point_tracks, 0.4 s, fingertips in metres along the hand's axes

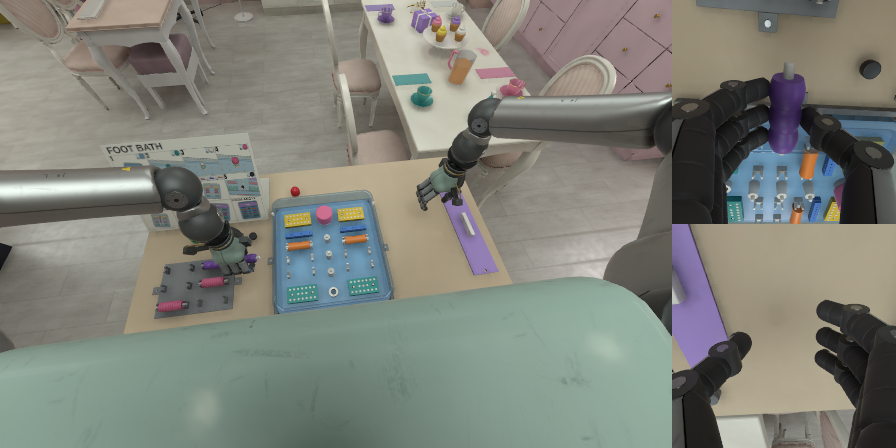R 317 -77 788, -1 47 88, -99 11 -6, 53, tips 0 -36 145, 23 34 147, 0 34 147, -23 34 147. L -258 97 679, -1 43 90, -12 -90 43, 22, tips 0 21 145, 23 -19 147, 0 -19 147, -23 -19 147. Base. Camera 781, 0 -47 -88
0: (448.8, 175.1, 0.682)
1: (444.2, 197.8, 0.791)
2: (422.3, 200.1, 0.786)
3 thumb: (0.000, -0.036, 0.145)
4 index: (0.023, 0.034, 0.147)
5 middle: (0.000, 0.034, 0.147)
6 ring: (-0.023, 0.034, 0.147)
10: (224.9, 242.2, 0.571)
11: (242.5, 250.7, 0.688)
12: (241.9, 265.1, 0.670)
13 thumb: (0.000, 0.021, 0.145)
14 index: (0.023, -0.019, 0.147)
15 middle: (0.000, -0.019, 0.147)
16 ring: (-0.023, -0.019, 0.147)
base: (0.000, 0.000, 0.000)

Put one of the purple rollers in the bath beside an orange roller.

0: (448.8, 175.2, 0.683)
1: (444.1, 197.9, 0.791)
2: (422.5, 200.1, 0.786)
6 ring: (-0.023, 0.033, 0.147)
10: (267.0, 239.5, 0.573)
11: (277.1, 245.9, 0.691)
12: (277.5, 255.4, 0.682)
13 thumb: (0.000, 0.009, 0.141)
14 index: (0.023, -0.014, 0.145)
15 middle: (0.000, -0.013, 0.146)
16 ring: (-0.023, -0.014, 0.145)
